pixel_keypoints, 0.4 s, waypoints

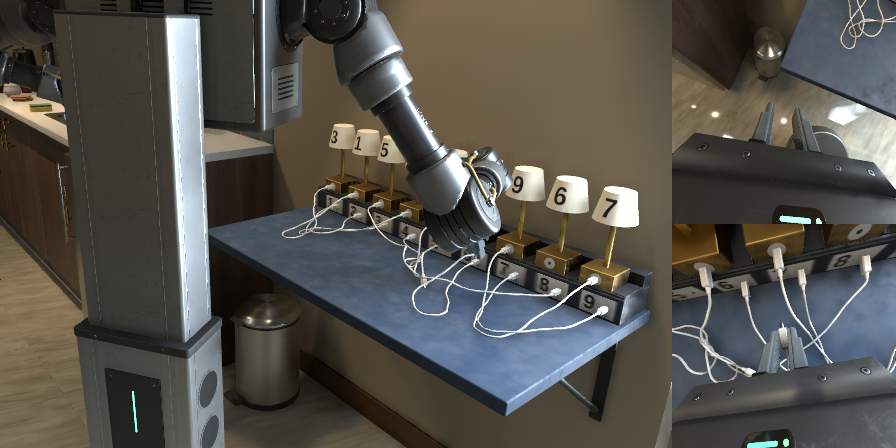R 321 64 1376, 30 75 59, 69 26 -68, 12. L -474 -128 1546, 34 64 69, 77 23 -60, 25. Base. Camera 604, 3 -94 -33

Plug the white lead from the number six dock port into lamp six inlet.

R676487472679546470687550475 L289373500 B500500500
